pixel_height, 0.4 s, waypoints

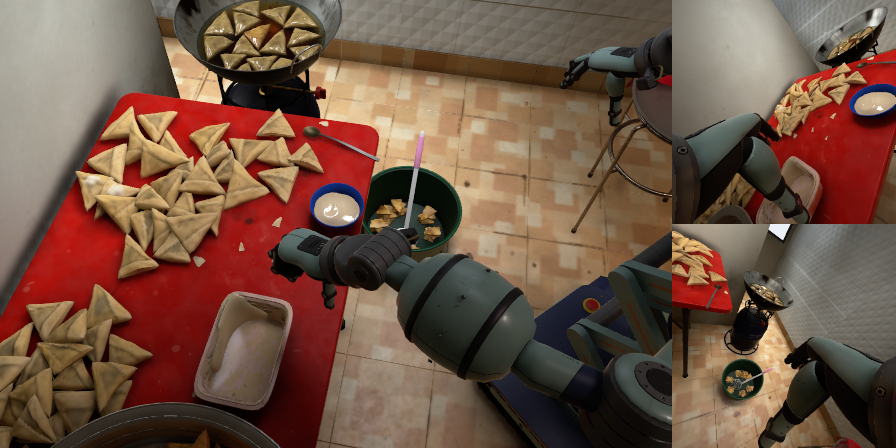R 466 808 804, 0 100 0, -56 0 83, 96, tips 15 -12 123, 21 106 124, 4 106 125, -13 107 122. L -57 810 438, -20 98 -4, 75 13 -65, 71, tips 15 12 123, 15 -106 124, 7 -43 75, -10 -41 66. Camera 988, 0 83 55, 100 0 0

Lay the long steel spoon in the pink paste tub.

R589100180t500500500 L259243163490541530501t501500500i500500500m500499500r500500500
